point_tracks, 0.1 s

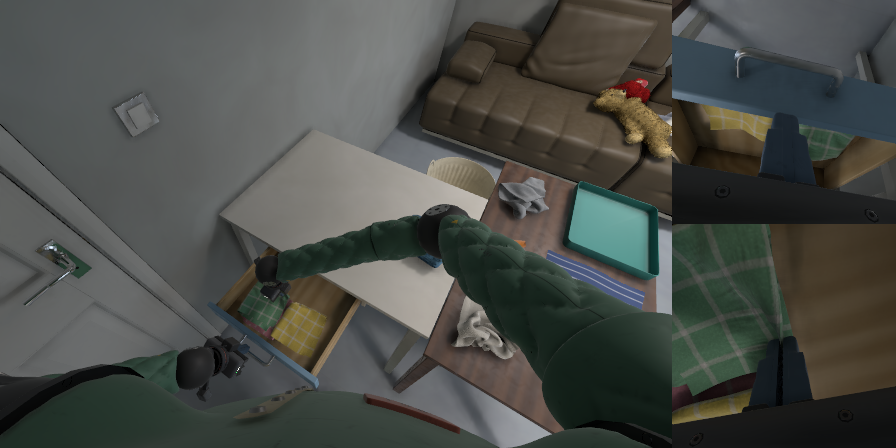R -192 240 1046, 0 50 87, 52 -74 42, 2. L -267 364 858, 25 20 95, -84 -43 32, 0. Base. Head 6 53. Camera 1688, 0 -59 -80
0: (274.8, 279.5, 0.942)
1: (279.0, 293.3, 1.041)
2: (282.7, 288.1, 1.051)
10: (217.3, 357.5, 0.744)
11: (240.6, 346.1, 0.861)
12: (245.8, 350.0, 0.855)
base: (0.000, 0.000, 0.000)
head: (0.099, 0.929)

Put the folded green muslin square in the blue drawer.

0: (275.2, 279.2, 0.944)
1: (279.9, 292.5, 1.045)
2: (283.2, 287.7, 1.053)
